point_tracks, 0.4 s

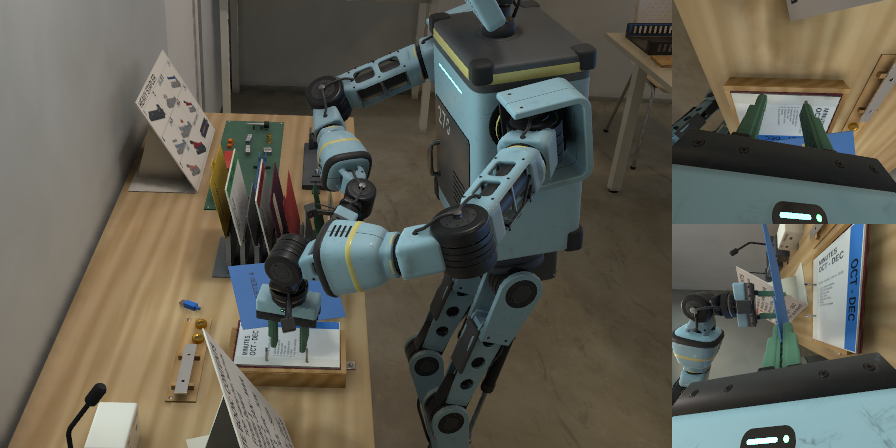R -32 81 1756, -40 66 -64, -21 61 76, 1. L -89 224 1608, -4 78 63, -98 -15 13, 45. Base. Camera 1916, 4 -86 -51
0: (342.4, 224.1, 1.833)
1: (320.5, 259.5, 1.748)
2: (318.5, 265.2, 1.764)
10: (287.9, 295.4, 1.532)
11: (271.2, 338.4, 1.612)
12: (304.5, 344.2, 1.603)
base: (0.000, 0.000, 0.000)

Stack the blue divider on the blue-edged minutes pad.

0: (362.9, 253.9, 1.846)
1: (331.7, 280.9, 1.761)
2: (331.0, 287.8, 1.775)
10: (287.8, 295.4, 1.532)
11: (271.1, 338.3, 1.612)
12: (304.4, 344.2, 1.603)
